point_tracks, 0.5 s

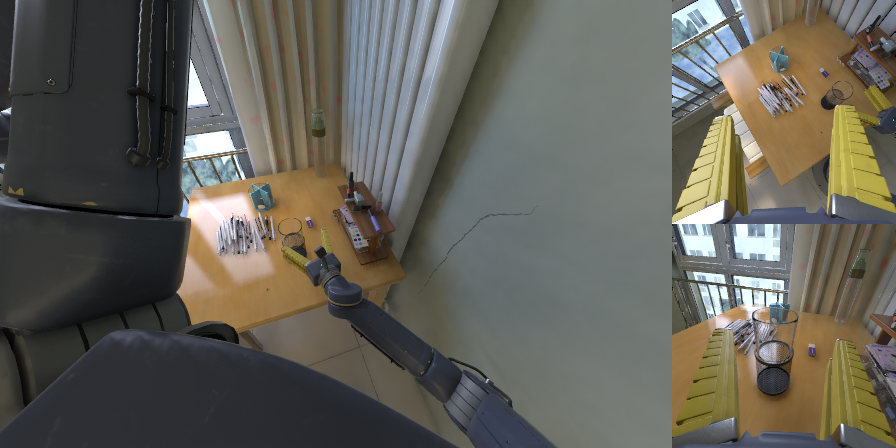R -104 57 730, -54 -59 60, 84 -37 39, 110. L -400 -104 476, 12 4 99, 98 13 -12, 110. Camera 734, 0 -67 -74
0: (321.6, 266.6, 0.658)
1: (284.7, 248.8, 0.705)
2: (320.6, 232.9, 0.756)
10: (74.5, 154.6, 0.357)
11: (173.9, 177.1, 0.468)
12: (120.0, 171.0, 0.484)

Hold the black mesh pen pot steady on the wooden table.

0: (318.7, 282.6, 0.670)
1: (285.3, 267.4, 0.737)
2: (320.5, 251.1, 0.781)
10: (74.6, 154.5, 0.357)
11: (173.9, 177.0, 0.468)
12: (120.0, 170.9, 0.484)
